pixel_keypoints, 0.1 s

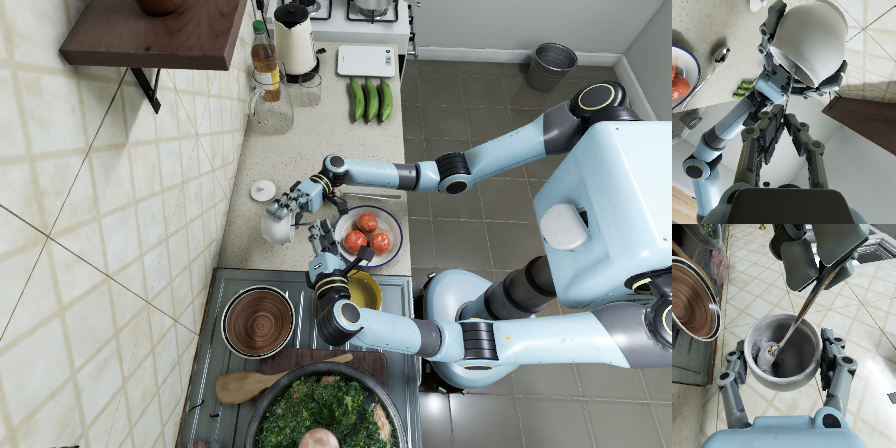R -133 10 831, -56 64 -52, 1 -62 -78, 84. L -40 3 800, -20 -76 62, -59 -41 -70, 2. Camera 965, 1 -48 -88

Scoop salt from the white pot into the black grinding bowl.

R472457499444523495438485504 L493573514480502510484506506
